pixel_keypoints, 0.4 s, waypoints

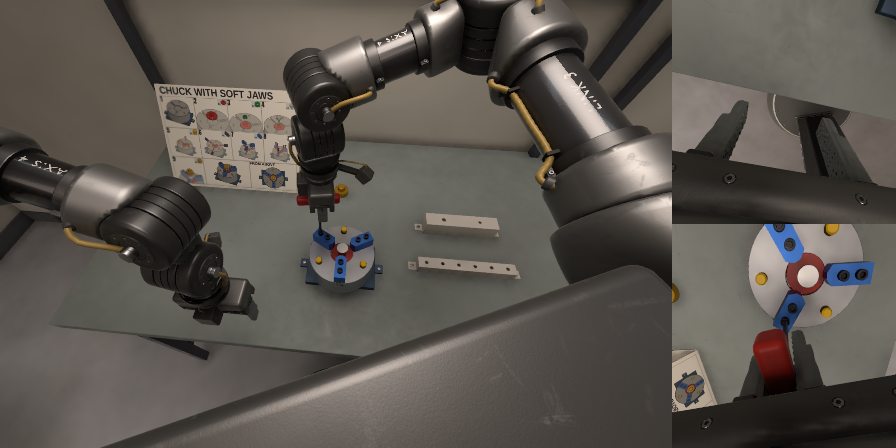R -30 -26 614, 0 56 83, 7 82 -56, 17. L -199 170 535, 0 56 83, 100 8 -5, 69. Base. Head -17 56. Camera 1511, 0 -56 -83

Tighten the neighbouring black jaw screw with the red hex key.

R483426496487478488484488505 L374595499 B500500500
